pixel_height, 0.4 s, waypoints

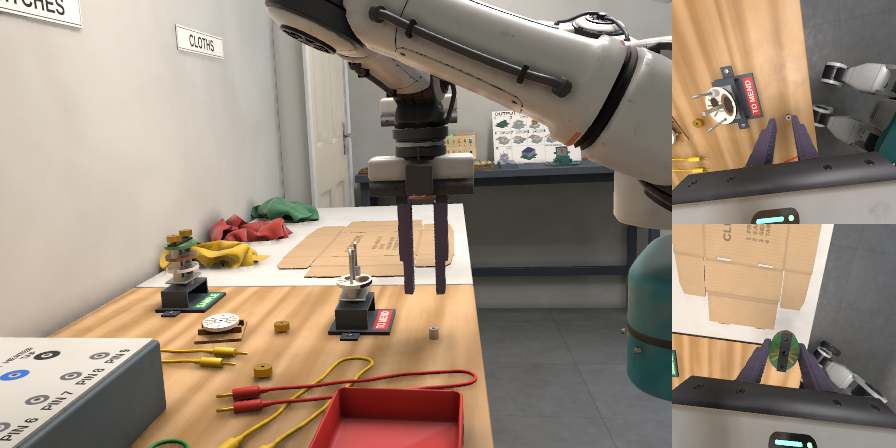R 143 142 1126, 0 100 0, 98 0 -18, 49. L 103 222 812, 0 100 0, 98 0 -21, 28. Base. Camera 294, -1 17 99, 100 6 0

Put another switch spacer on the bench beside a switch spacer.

R421191152500500500496 L389231136500500500500 B500500500
